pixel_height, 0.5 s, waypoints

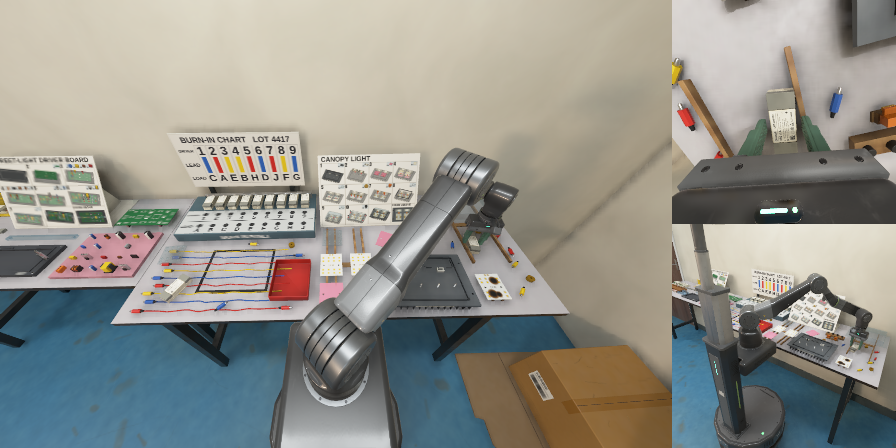R 548 683 588, 0 100 0, -99 0 16, 50. Base. Head 0 45. Camera 709, 0 71 71, 100 0 0

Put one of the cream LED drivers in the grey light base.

R472240026500500500476 B500500500
